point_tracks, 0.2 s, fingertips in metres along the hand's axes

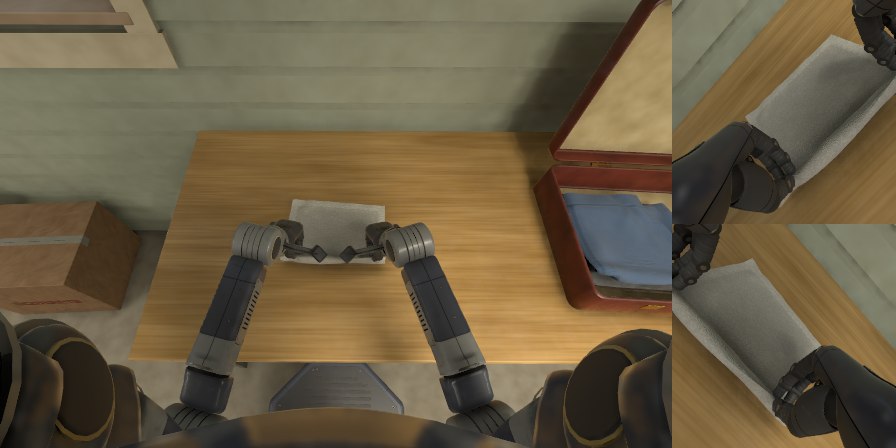R 95 79 766, 3 62 79, -20 -77 61, 0, tips 16 45 122, 21 59 126, 4 57 125, -12 52 122, -27 54 109. L -103 73 767, -4 60 80, -21 77 -60, 0, tips 16 -45 122, 22 -58 125, 5 -56 124, -12 -52 122, -27 -54 109. Base. Head 1 60. Camera 1561, 0 -50 -87
0: (377.4, 225.5, 0.672)
1: (375.0, 258.8, 0.760)
2: (372.8, 252.1, 0.772)
3 thumb: (0.016, 0.045, 0.122)
4 index: (0.021, 0.059, 0.126)
5 middle: (0.004, 0.057, 0.125)
6 ring: (-0.012, 0.052, 0.122)
7 little: (-0.027, 0.054, 0.109)
10: (288.9, 223.5, 0.671)
11: (291.7, 256.4, 0.761)
12: (294.1, 249.6, 0.773)
13 thumb: (0.016, -0.045, 0.122)
14 index: (0.022, -0.058, 0.125)
15 middle: (0.005, -0.056, 0.124)
16 ring: (-0.012, -0.052, 0.122)
17 little: (-0.027, -0.054, 0.109)
base: (0.000, 0.000, 0.000)
head: (0.018, 1.048)

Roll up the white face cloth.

0: (377.2, 224.3, 0.677)
1: (375.4, 259.0, 0.762)
2: (373.2, 252.4, 0.775)
3 thumb: (0.019, 0.067, 0.111)
4 index: (0.020, 0.042, 0.119)
5 middle: (0.004, 0.049, 0.122)
10: (289.8, 220.8, 0.678)
11: (291.8, 255.5, 0.764)
12: (294.2, 248.9, 0.777)
13 thumb: (0.018, -0.066, 0.111)
14 index: (0.020, -0.043, 0.119)
15 middle: (0.005, -0.049, 0.121)
head: (0.020, 1.046)
